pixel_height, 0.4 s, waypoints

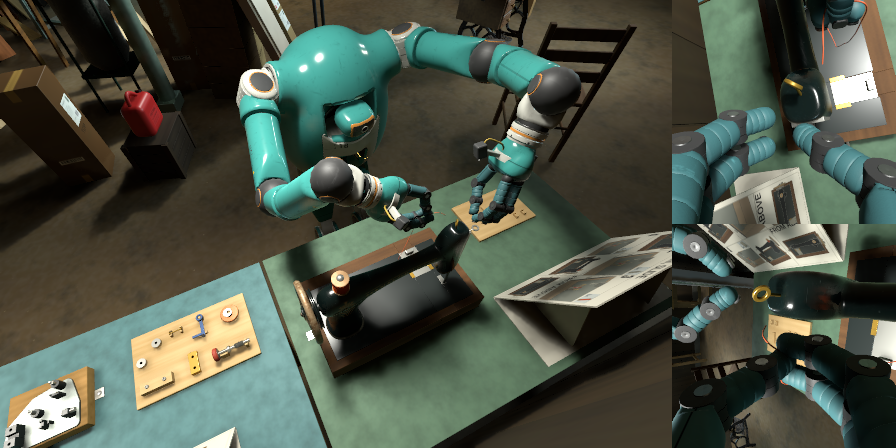R 151 548 427, 77 61 16, -53 76 -37, 0, tips 0 0 143, 12 3 145, -12 4 145. L 250 535 413, -34 88 -34, -16 31 94, 12, tips 0 15 145, 12 -14 146, -12 -13 146. Base. Camera 867, -5 80 59, 100 6 0

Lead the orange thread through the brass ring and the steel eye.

R430216317502506490500t500504498i500496498m500496498 L478211332500500500501t500500500i500500500m500500500 B500500500
